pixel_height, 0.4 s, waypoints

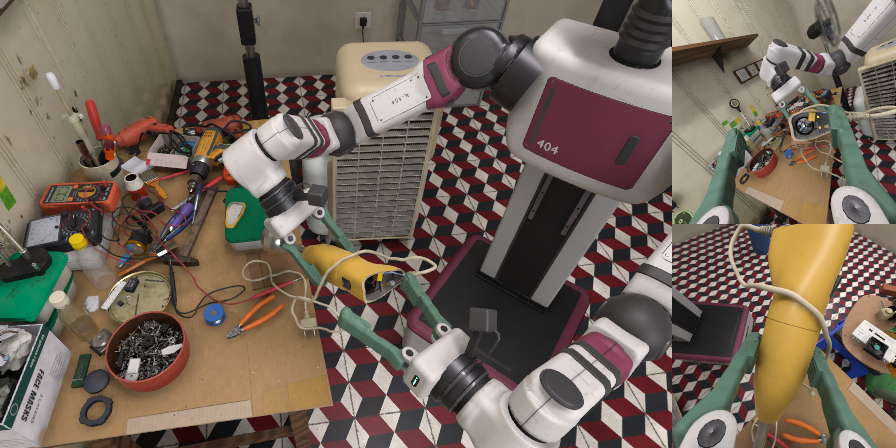R -4 578 428, 59 69 -42, -69 16 -71, 55. L 59 494 304, -62 -1 78, 76 23 61, 100. Camera 813, 0 75 66, 100 0 0

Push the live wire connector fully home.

R331261237500499500490 L388299324500500500500
